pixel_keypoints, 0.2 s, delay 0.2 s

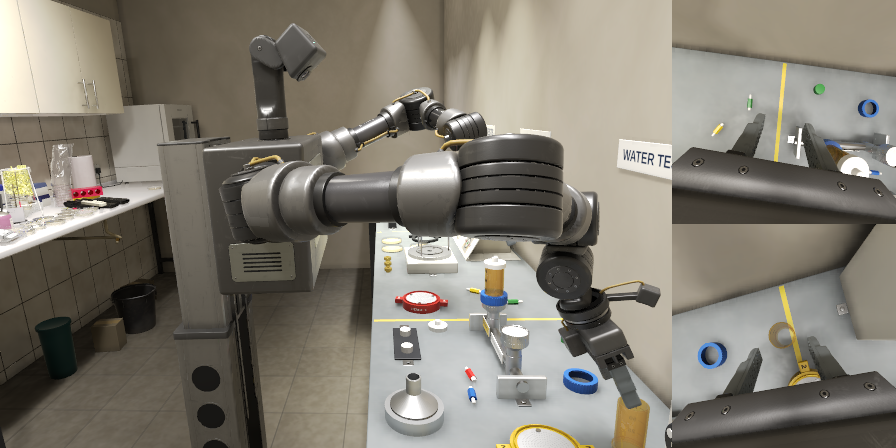R 432 245 688, 47 87 15, -13 23 -96, 64. L 433 32 1129, 44 89 13, -21 24 -95, 52. Base. Camera 541, -6 -97 -23

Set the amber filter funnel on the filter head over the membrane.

R759673511776745511802796513 B500500500
